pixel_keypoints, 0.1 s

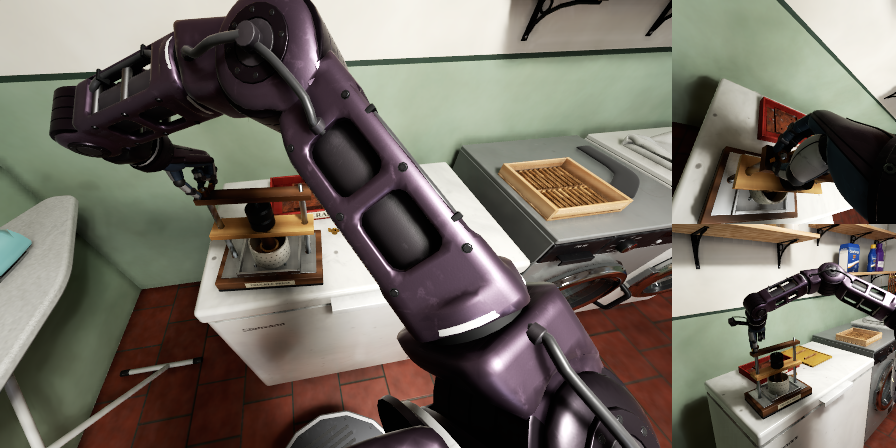R -266 -66 487, 0 69 73, 34 -68 65, 13, tips 9 28 103, 20 48 103, 5 59 106, -8 35 48, -18 34 44. Base. Head -30 46. Camera 571, 0 -69 -73

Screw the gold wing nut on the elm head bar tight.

R338361500353465472379433524t502481500i501526502m500517498r500499505l501499504 B500500500
